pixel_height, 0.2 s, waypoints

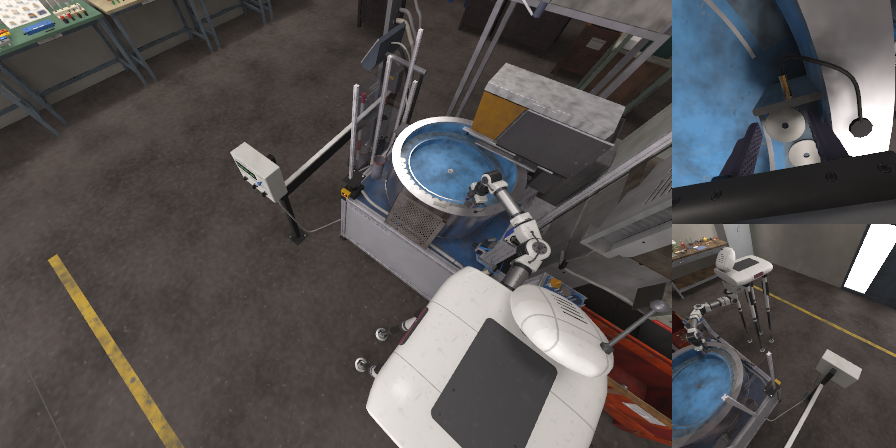R 716 1134 727, 1 100 2, 4 2 -100, 54. Base. Camera 1235, -1 88 47, 100 1 0

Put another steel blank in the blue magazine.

R468203100500500500460 B500500500
